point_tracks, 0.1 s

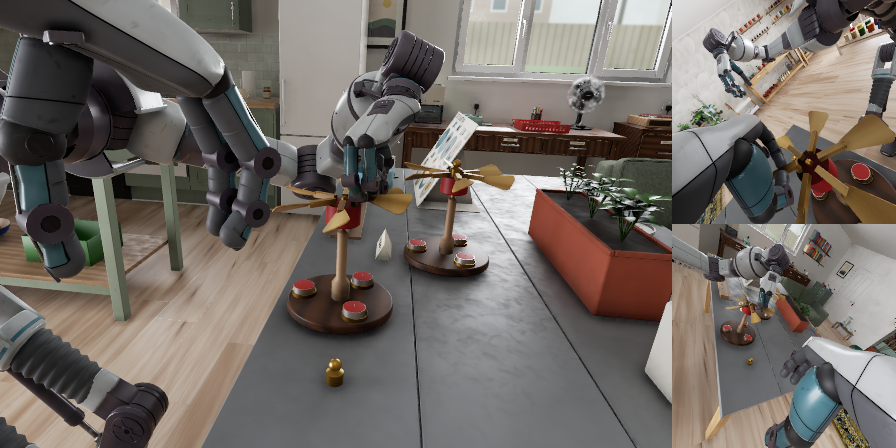R -118 4 281, -3 94 34, 79 -19 59, 80, tips 21 8 153, 34 108 155, 9 108 155. L 52 -35 686, 0 98 21, 49 -18 85, 0, tips 25 -45 132, 28 -70 135, 9 -56 79. Base. Camera 406, 3 -94 -34
0: (128.6, 26.9, 0.240)
1: (63.7, 246.4, 0.252)
2: (225.2, 215.9, 0.310)
3: (0.021, 0.008, 0.153)
4: (0.034, 0.108, 0.155)
5: (0.009, 0.108, 0.155)
10: (369.1, 123.3, 0.661)
11: (370.6, 200.3, 0.695)
12: (365.1, 202.1, 0.678)
13: (0.025, -0.045, 0.132)
14: (0.028, -0.070, 0.135)
15: (0.009, -0.056, 0.079)
base: (0.000, 0.000, 0.000)

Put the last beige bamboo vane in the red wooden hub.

0: (129.0, 27.2, 0.240)
1: (63.6, 246.6, 0.252)
2: (225.6, 216.1, 0.310)
3: (0.021, 0.007, 0.153)
4: (0.034, 0.109, 0.155)
10: (368.7, 128.0, 0.664)
11: (370.2, 204.5, 0.697)
12: (364.8, 206.4, 0.680)
13: (0.025, -0.054, 0.129)
14: (0.029, -0.061, 0.131)
15: (0.009, -0.055, 0.080)
